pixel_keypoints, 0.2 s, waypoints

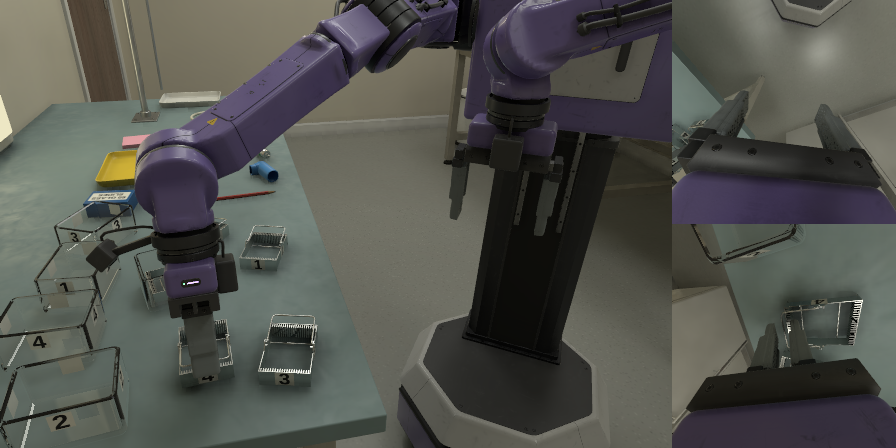R -147 152 545, 7 97 24, -27 -21 94, 20. L 208 -12 622, 0 88 47, 91 20 -36, 94. Camera 431, 0 -88 -47

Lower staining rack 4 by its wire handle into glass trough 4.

R354548500370705517369692483 L675349500
